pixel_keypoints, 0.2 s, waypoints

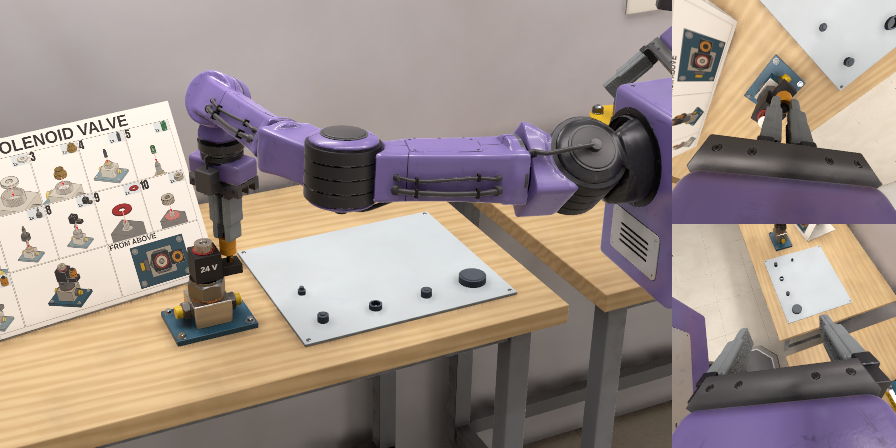R 431 -179 1652, -73 63 27, -19 -57 80, 94. L -165 9 1700, 2 89 46, 81 26 -52, 12. Base. Camera 1782, -2 -89 -46

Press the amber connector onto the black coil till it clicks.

R852237500 L387407503397518504387512501 B500500500
